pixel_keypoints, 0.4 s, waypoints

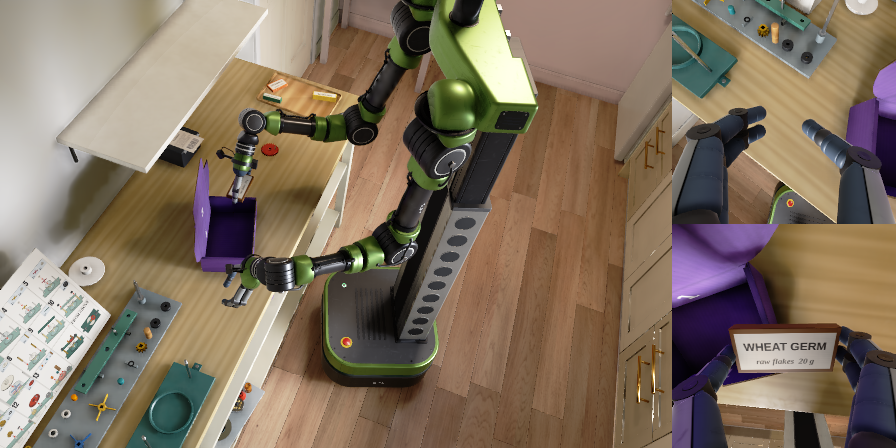R -311 -125 1868, -21 59 78, 17 -77 62, 106, tips 0 -61 147, 12 63 147, -12 62 148. L -300 191 1607, -65 54 54, -20 -80 56, 39, tips 0 29 145, 12 -28 146, -12 -28 146. Base. Camera 2434, 9 -59 -80

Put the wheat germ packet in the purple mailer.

R396473456397529463398486457t500507501i500490502m500495501 L417569500391589498393612501t500499500i500500500m500500500 B500500500
